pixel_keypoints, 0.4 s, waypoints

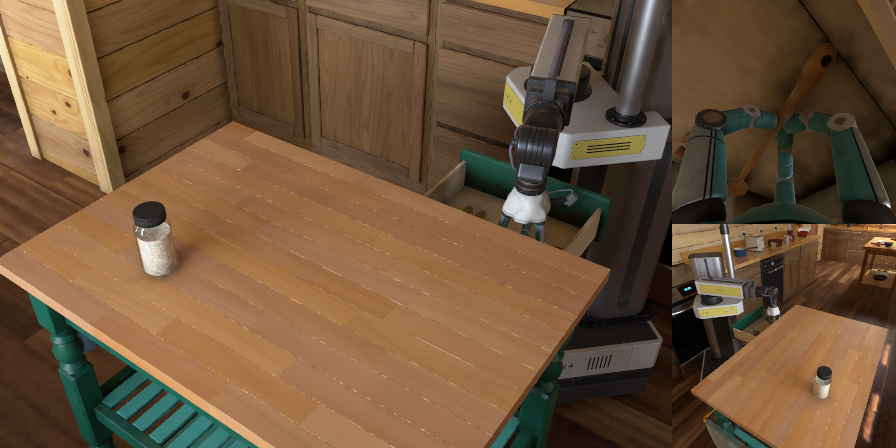R 383 48 1556, 2 80 60, -42 56 -72, 4, tips 0 -17 131, 5 5 132, -5 5 132. Camera 1791, -2 -80 -60

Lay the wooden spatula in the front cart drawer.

R687479511682541512678554509t500518487i478486476m521486476
